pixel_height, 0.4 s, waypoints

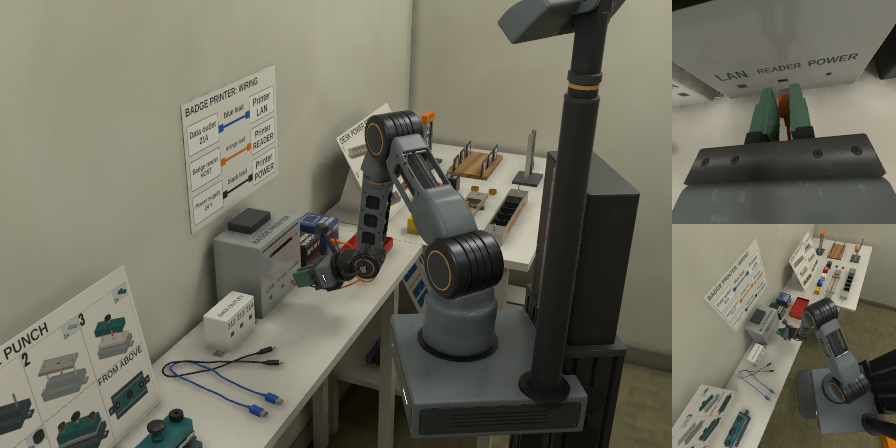R -83 905 1687, -84 43 33, 38 2 93, 15. Base. Camera 978, 0 41 91, 100 0 0

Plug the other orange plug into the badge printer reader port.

R297281058500504499485 B501500500
